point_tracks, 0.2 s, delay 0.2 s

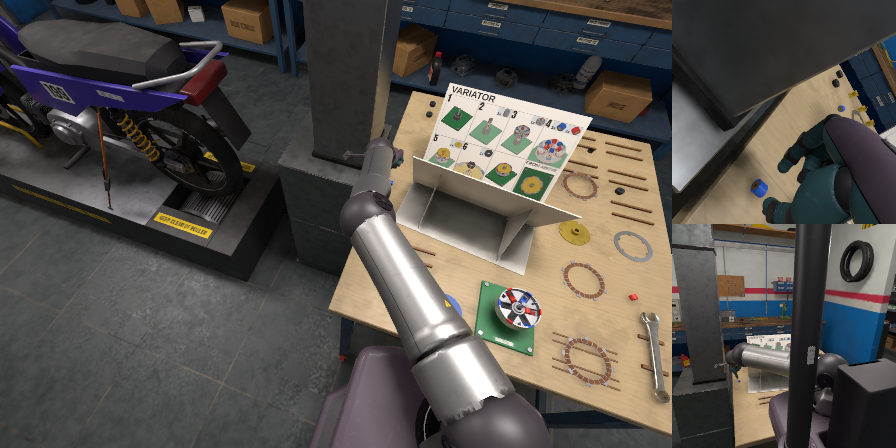R 175 -170 1100, 24 56 79, 20 -83 53, 15, tips 15 26 125, 15 68 125, 6 44 74, -10 40 66, -21 39 59. Base. Camera 907, 0 -53 -85
0: (382.5, 145.9, 1.005)
1: (386.3, 176.5, 1.090)
2: (387.6, 168.7, 1.109)
3: (0.015, 0.026, 0.125)
4: (0.015, 0.068, 0.125)
5: (0.006, 0.044, 0.074)
6: (-0.010, 0.040, 0.066)
7: (-0.021, 0.039, 0.059)
base: (0.000, 0.000, 0.000)

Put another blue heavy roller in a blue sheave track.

0: (383.3, 144.2, 1.009)
1: (387.2, 174.6, 1.095)
2: (388.3, 166.8, 1.114)
3: (0.015, 0.025, 0.125)
5: (0.006, 0.044, 0.073)
6: (-0.010, 0.040, 0.065)
